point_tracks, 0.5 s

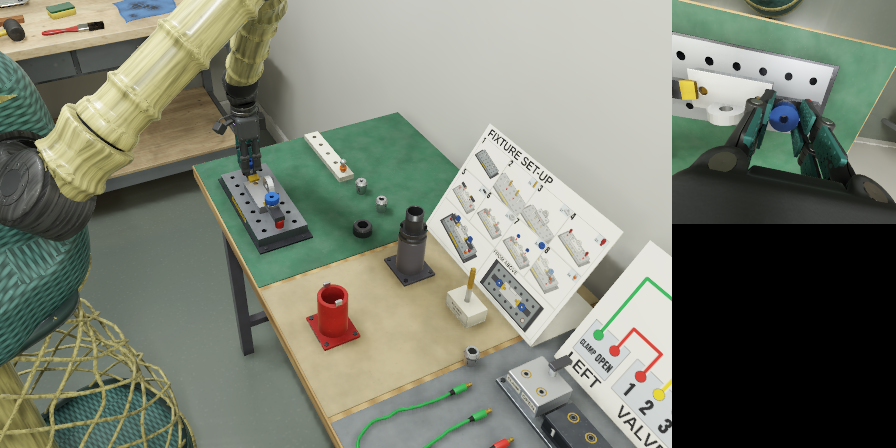R -227 -165 1627, 0 76 65, -34 -62 71, 33. Camera 1894, 0 -75 -66
0: (243.9, 119.8, 1.549)
1: (250.6, 165.2, 1.609)
2: (245.8, 154.2, 1.646)

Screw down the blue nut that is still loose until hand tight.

0: (243.5, 119.5, 1.549)
1: (241.5, 162.9, 1.615)
2: (254.2, 155.9, 1.639)
